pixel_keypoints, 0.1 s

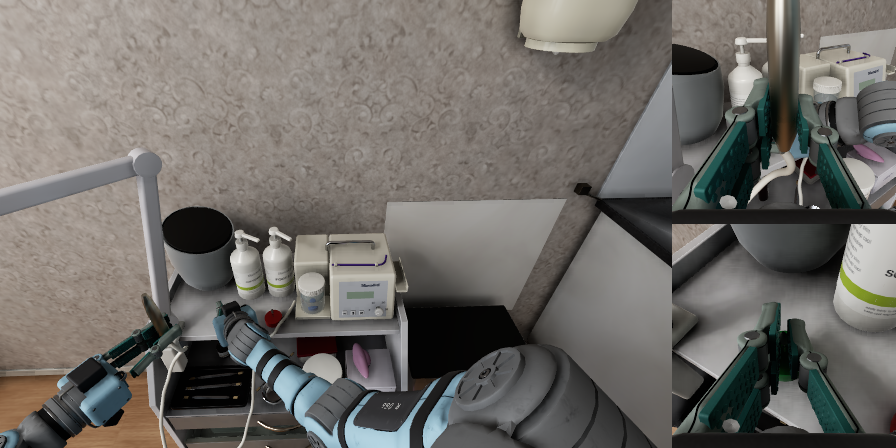R -273 212 801, -49 -4 87, 84 -27 47, 5. L -300 190 573, 50 -49 71, 86 29 -41, 17. Camera 1443, 0 -81 -59

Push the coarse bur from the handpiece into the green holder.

R400651504386630506393626502 L261745500334662506327655494
